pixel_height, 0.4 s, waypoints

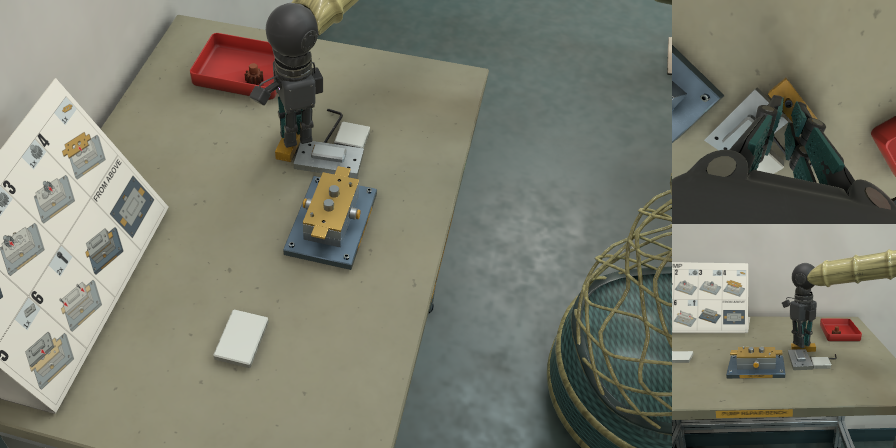R -72 1084 1150, -1 100 1, -33 -1 94, 15. Camera 1132, 0 76 65, 100 0 0

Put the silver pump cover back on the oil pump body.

R295130051500500500508
